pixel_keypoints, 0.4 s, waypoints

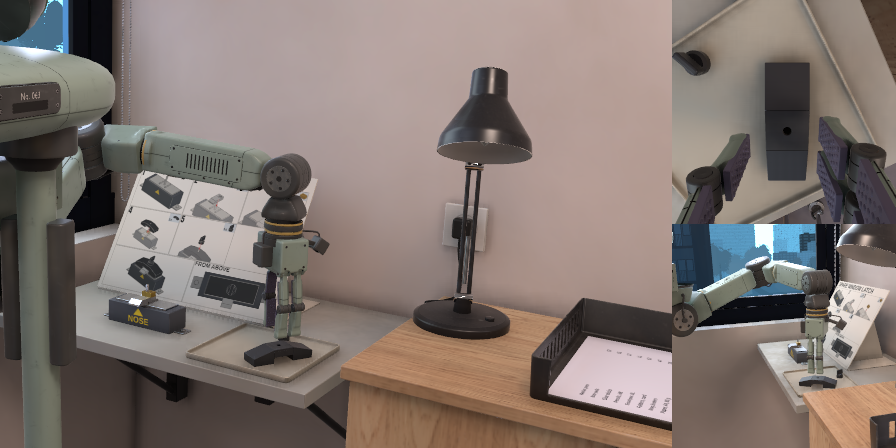R -96 162 1490, -6 98 21, 54 21 -82, 49. Camera 1347, 6 -98 -21

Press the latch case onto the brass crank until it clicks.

R447541499433636499453654499
